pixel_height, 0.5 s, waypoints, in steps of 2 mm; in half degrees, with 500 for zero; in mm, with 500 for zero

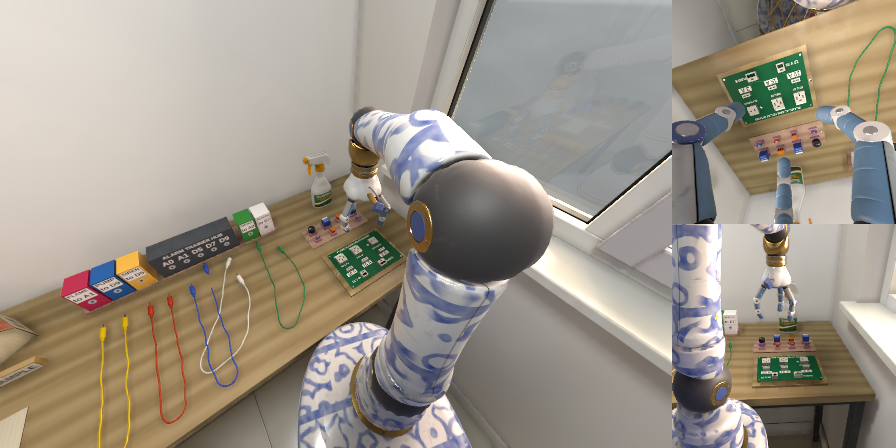R 65 442 440, 0 100 -1, -97 1 23, 88, tips 0 -57 147, 43 25 147, -43 25 147. Camera 1538, 0 73 69, 100 0 0

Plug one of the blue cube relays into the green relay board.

R343220526500541500470t500517498i481489496m519489496
